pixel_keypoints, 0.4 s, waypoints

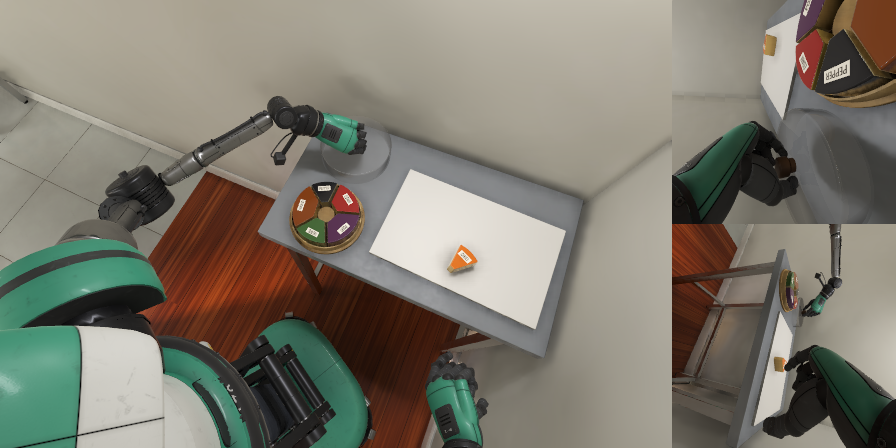R 225 274 626, 65 -11 76, -54 -77 35, 51, tips 15 2 124, 15 92 125, 6 43 74, -10 40 66, -21 39 59. L 47 -209 902, 42 -21 88, -81 -52 26, 17, tips 15 -24 124, 15 -70 125, 6 -43 74, -10 -40 66, -21 -39 59. Base. Camera 819, -6 -38 -92

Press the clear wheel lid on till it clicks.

R596784499641761498612702501t500500500i500500500m500500499r500500499l500500500 L497376499512371498522380501t500497501i500503501m500499500r500500500l500500500 B500500500
